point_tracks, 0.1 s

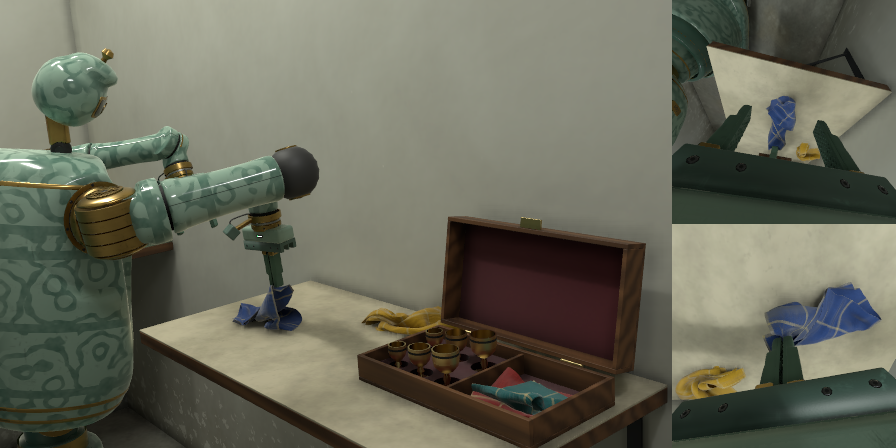R -127 121 1753, 15 96 24, -75 -5 66, 1. L -331 4 1954, 33 93 -14, 79 -19 58, 80. Base. Camera 586, -8 -97 -21
0: (265.7, 225.8, 1.724)
1: (278.8, 280.2, 1.746)
2: (271.8, 279.2, 1.760)
10: (180.3, 178.1, 1.971)
11: (214.2, 220.8, 1.983)
12: (176.8, 229.0, 1.925)
base: (0.000, 0.000, 0.000)

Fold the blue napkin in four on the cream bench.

0: (260.7, 216.4, 1.719)
1: (275.0, 270.5, 1.743)
2: (268.3, 269.8, 1.756)
10: (179.9, 179.3, 1.971)
11: (214.2, 221.5, 1.982)
12: (176.9, 230.0, 1.924)
